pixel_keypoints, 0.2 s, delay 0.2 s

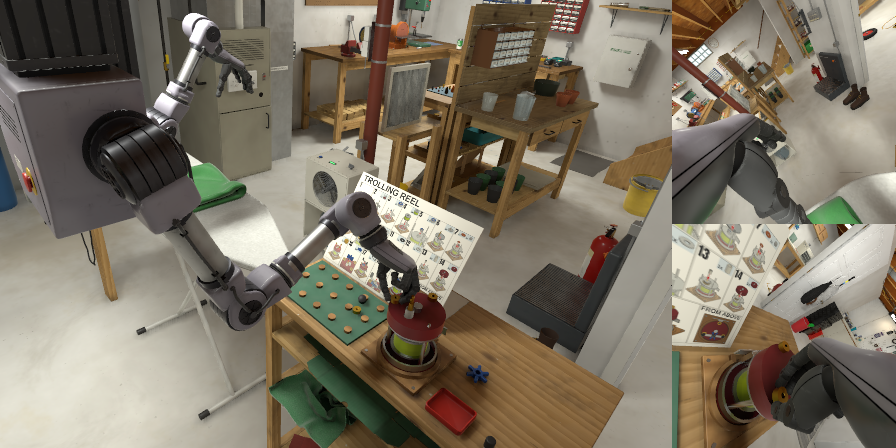R 135 166 1009, -7 98 21, 99 9 -9, 16, tips 14 32 124, 22 63 125, 5 63 124, -12 41 58, -27 38 54. L -336 -439 1459, -7 86 51, -73 30 -61, 96, tips 15 12 123, 26 -105 124, 5 -106 125, -16 -106 122, -40 -102 103. Base. Camera 805, 7 -86 -51

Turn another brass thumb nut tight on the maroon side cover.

R562530501549605498568606500t500498500i500501500m500501500r500500503l500500502 L397244500383305500413298500t500500500 B500500500
